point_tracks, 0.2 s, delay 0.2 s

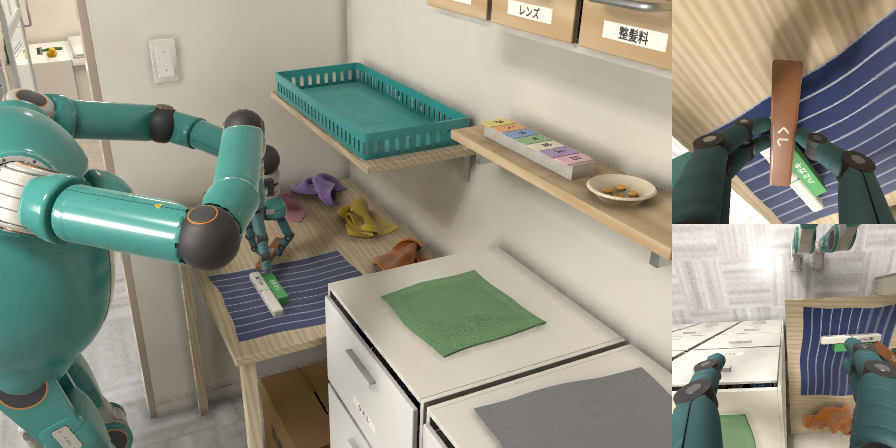R -156 44 1342, 3 90 44, -39 -39 83, 126, tips 0 -75 146, 12 74 147, -12 74 147. L -159 63 1726, 3 90 43, 97 8 -23, 24, tips 0 20 144, 12 -21 146, -12 -21 146. Base. Camera 868, -3 -90 -43
0: (248.3, 188.2, 1.289)
1: (265.0, 263.0, 1.281)
2: (242.8, 230.6, 1.403)
3: (0.000, -0.075, 0.146)
4: (0.012, 0.074, 0.147)
5: (-0.012, 0.074, 0.147)
10: (266.7, 204.1, 1.674)
11: (278.6, 249.6, 1.721)
12: (261.6, 248.0, 1.731)
13: (0.000, 0.020, 0.144)
14: (0.012, -0.021, 0.146)
15: (-0.012, -0.021, 0.146)
base: (0.000, 0.000, 0.000)

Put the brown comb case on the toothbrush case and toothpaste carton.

0: (248.3, 188.2, 1.289)
1: (265.1, 263.0, 1.281)
2: (242.8, 230.7, 1.403)
10: (265.4, 212.1, 1.632)
11: (274.7, 257.7, 1.683)
12: (262.4, 257.8, 1.684)
13: (0.000, 0.013, 0.142)
14: (0.012, -0.017, 0.144)
15: (-0.012, -0.016, 0.145)
